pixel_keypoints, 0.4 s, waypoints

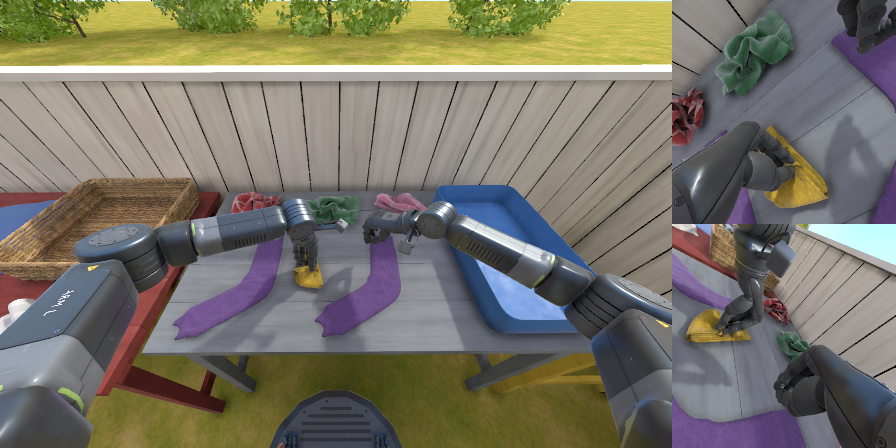R 103 49 681, -19 58 80, -76 -60 25, 0, tips 14 43 123, 22 51 126, 4 50 125, -13 51 122, -27 53 110. L -73 127 683, 0 92 38, 1 38 -92, 0, tips 15 -37 125, 21 -52 126, 4 -51 126, -13 -47 122, -28 -49 109. Base. Head 0 43. Camera 1386, 0 -70 -71

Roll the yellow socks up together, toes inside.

R547487500536526498529518501t501502500i500498500m500500500r500500500l500500500 L473507485475565476476560477t505461479i497523489m501510494r500500500l500500500 B500500500
